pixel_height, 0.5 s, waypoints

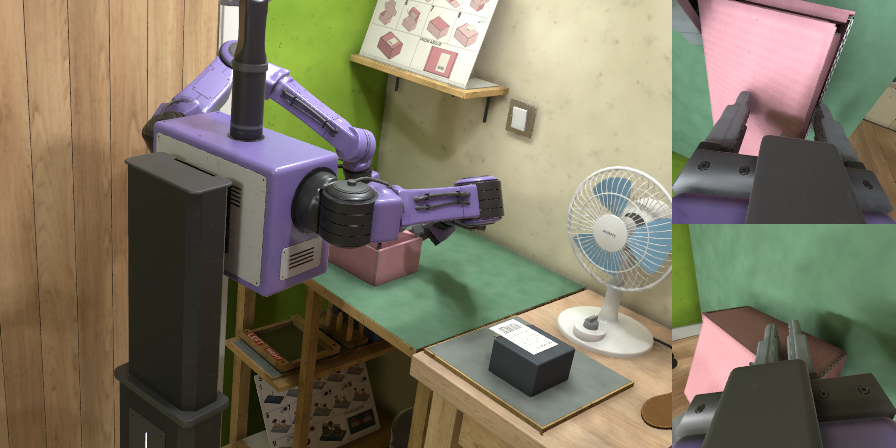R 273 791 1861, -40 70 59, 69 65 -31, 13. L 135 733 1800, 19 97 18, -71 26 -66, 72. Base. Camera 864, 4 38 92, 100 -10 0

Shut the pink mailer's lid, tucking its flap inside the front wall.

R411237072500499500500 L357229109490500510513 B500500500
